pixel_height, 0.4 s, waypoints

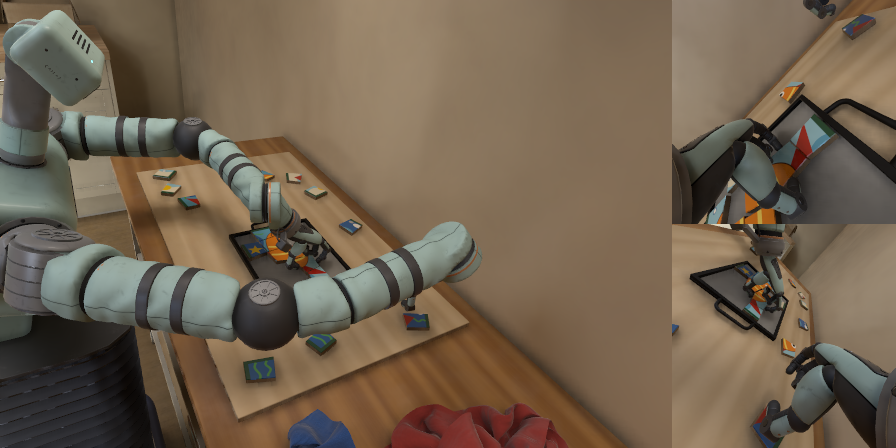R 173 552 625, 0 100 0, -25 0 97, 26, tips 14 12 91, 13 66 92, 5 36 62. L -3 606 763, 0 100 -2, -84 -1 -55, 27, tips 12 -12 91, 13 -65 92, 6 -38 53. Base. Camera 627, 5 54 84, 100 -10 0

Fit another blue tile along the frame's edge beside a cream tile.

R398296075500500500501t500500500i500500500m500500499 L308247070500500500501t500500500i500500500m500501507 B500500500
